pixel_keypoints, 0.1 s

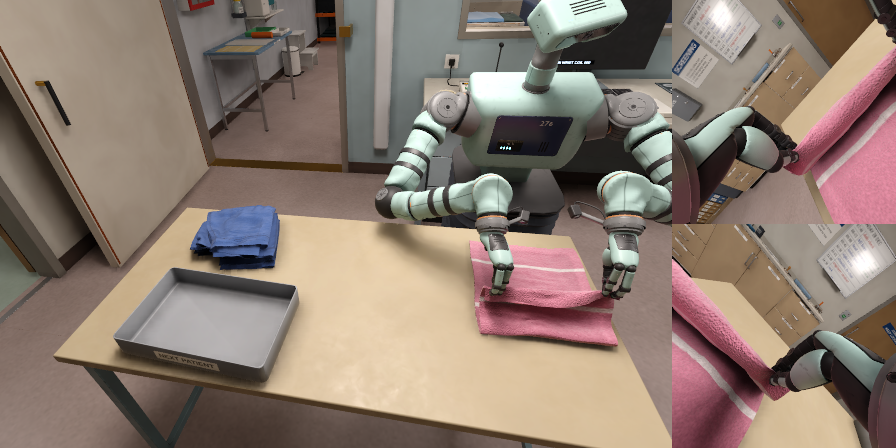R 332 134 747, 2 92 38, -13 38 -92, 0, tips 12 32 105, 18 43 106, 3 45 106. L 536 131 710, -2 92 39, 27 -37 89, 0, tips 13 -30 104, 18 -42 105, 3 -43 106. Base. Camera 653, -5 -80 -60

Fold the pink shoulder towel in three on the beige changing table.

R665514529654588525657596525t508545469i497471481m501483489 L782513536762591527765597535t507459473i495531479m501516489 B500500500
